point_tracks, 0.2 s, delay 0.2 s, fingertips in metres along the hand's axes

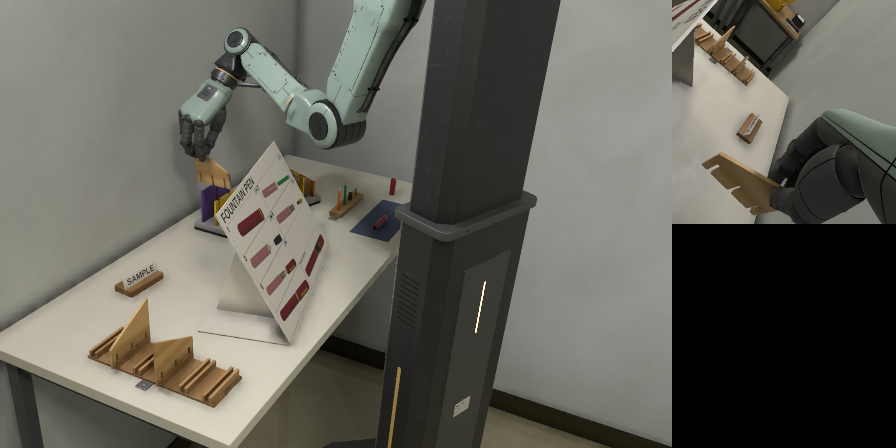R -314 -168 1595, -20 82 53, -56 35 -75, 0, tips 19 46 148, 30 64 150, 7 64 149, -14 51 68. Base. Camera 817, 6 -89 -45
0: (206.2, 104.4, 1.531)
1: (204.1, 150.1, 1.603)
2: (198.0, 152.4, 1.588)
3 thumb: (0.019, 0.046, 0.148)
4 index: (0.030, 0.064, 0.150)
5 middle: (0.007, 0.064, 0.149)
6 ring: (-0.014, 0.051, 0.068)
base: (0.000, 0.000, 0.000)

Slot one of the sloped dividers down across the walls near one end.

0: (221.4, 108.3, 1.610)
1: (210.9, 150.9, 1.676)
2: (206.3, 152.9, 1.659)
3 thumb: (0.024, 0.078, 0.133)
4 index: (0.027, 0.047, 0.143)
5 middle: (0.006, 0.048, 0.141)
